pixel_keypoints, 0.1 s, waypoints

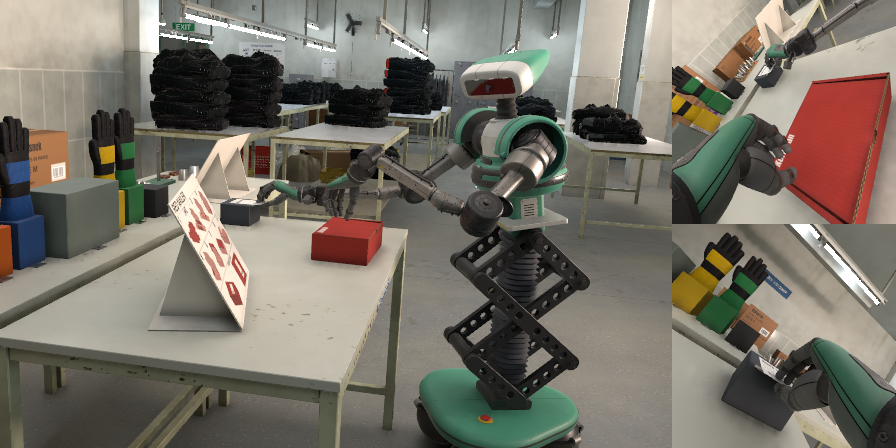R -260 -74 2379, -79 55 28, -58 -81 -5, 4, tips 15 41 124, 21 60 125, 4 61 125, -12 57 122, -27 57 110. L 21 -29 1958, -11 95 29, 60 30 -74, 20, tips 15 -29 124, 21 -64 125, 4 -64 125, -13 -65 122, -28 -67 110. Base. Camera 1305, 5 -98 -21

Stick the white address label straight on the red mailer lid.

R452440500427470500425466500t501508498i500496499m500498499r500498499l500500500 L511424500511487498501480502t500500500i500500500m500500500r500500500l500500500 B499500500
